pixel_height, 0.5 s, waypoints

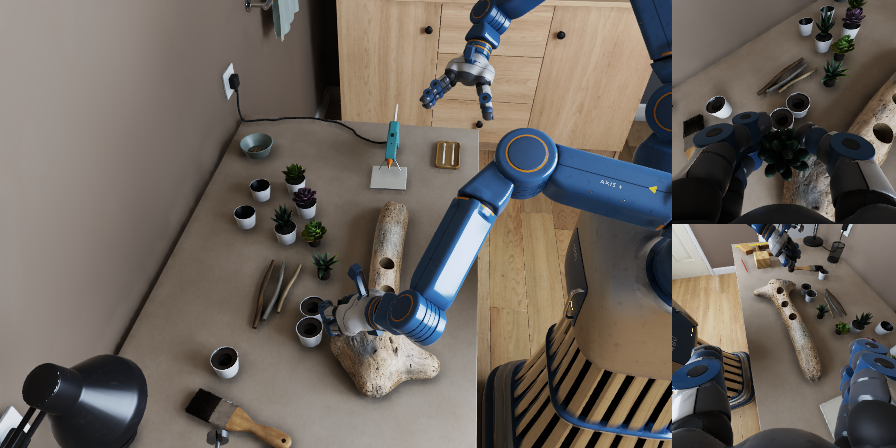R 240 692 1086, -39 59 -71, -87 1 48, 115, tips 0 -72 116, 15 70 117, -15 70 117. L -30 857 657, -57 60 57, 75 10 65, 22, tips 0 23 116, 15 -20 116, -16 -24 118. Camera 1027, -3 69 72, 100 5 0

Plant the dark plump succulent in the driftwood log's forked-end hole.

R457104334 L381289155505545495485t500496498i500500500m501507498
